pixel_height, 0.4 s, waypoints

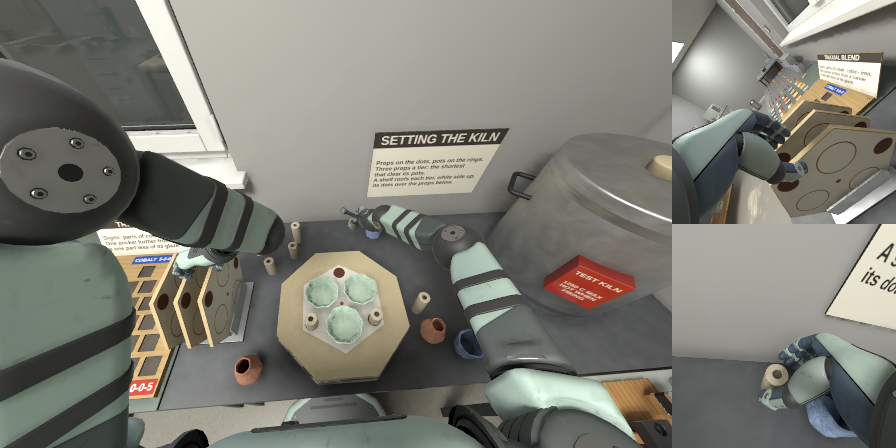R 66 655 590, -45 87 22, 44 0 90, 49, tips 13 8 104, 17 69 105, 3 71 105, -11 70 102. L -293 443 258, -22 97 6, 97 21 8, 40, tips 13 -13 104, 18 -66 105, 4 -66 105, -11 -66 102. Base. Head -4 49. Camera 698, 0 75 66, 100 0 0

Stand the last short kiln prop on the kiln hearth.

R352221035500500500471t500514500i500486500m500486500r500487500 L205266256500500500499t500500500i500500500m500500500r500499500 B500500500
